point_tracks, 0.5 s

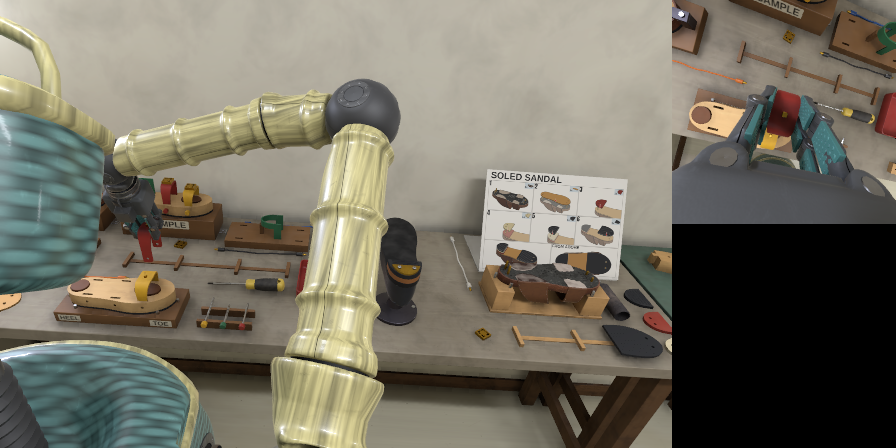R -433 6 1005, -6 53 85, 100 6 3, 30. Base. Camera 787, 7 -84 -53
0: (128.4, 195.1, 0.904)
1: (135.2, 224.8, 1.005)
2: (157.4, 226.2, 1.006)
base: (0.000, 0.000, 0.000)

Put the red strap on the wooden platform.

0: (90.9, 225.6, 0.883)
1: (108.4, 253.6, 0.984)
2: (117.5, 254.2, 0.985)
